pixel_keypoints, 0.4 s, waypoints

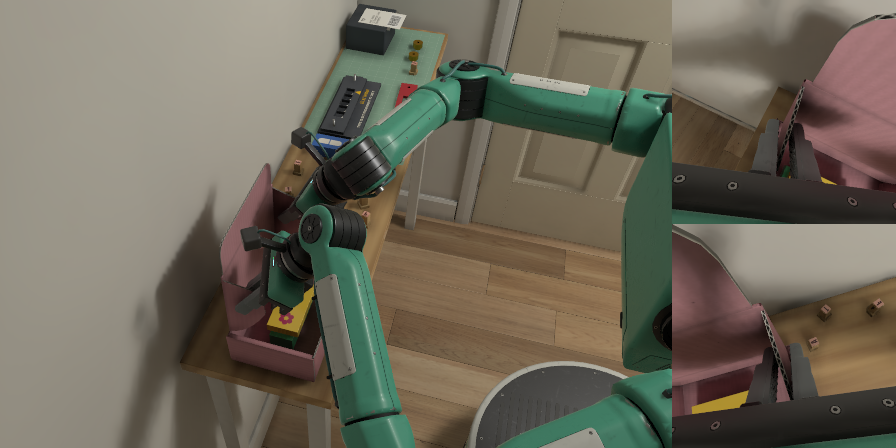R -83 -20 1132, -59 33 74, 40 -67 62, 13. L -140 120 992, -65 52 56, -1 -74 68, 12. Base. Camera 975, 0 -68 -74

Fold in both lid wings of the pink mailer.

R487453491443498494460471502 L450585475412603498400640488 B500500500
